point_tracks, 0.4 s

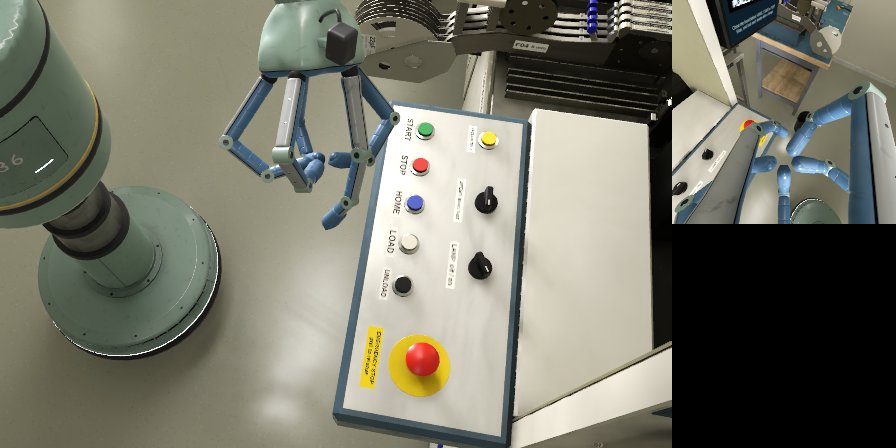R -8 -6 607, 9 94 32, -80 -12 59, 9, tips 0 0 191, 15 -5 133, 9 13 133, -9 13 133, -15 -5 133. Camera 1760, 0 -40 -92
0: (314.2, 88.4, 0.569)
1: (338.9, 218.0, 0.599)
2: (314.9, 214.5, 0.615)
3: (0.000, 0.000, 0.191)
4: (0.015, -0.005, 0.133)
5: (0.009, 0.013, 0.133)
6: (-0.009, 0.013, 0.133)
7: (-0.015, -0.005, 0.133)

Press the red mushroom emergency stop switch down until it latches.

0: (343.2, 183.5, 0.600)
1: (395.6, 285.1, 0.643)
2: (372.9, 282.1, 0.662)
4: (0.015, -0.004, 0.133)
7: (-0.015, -0.004, 0.133)
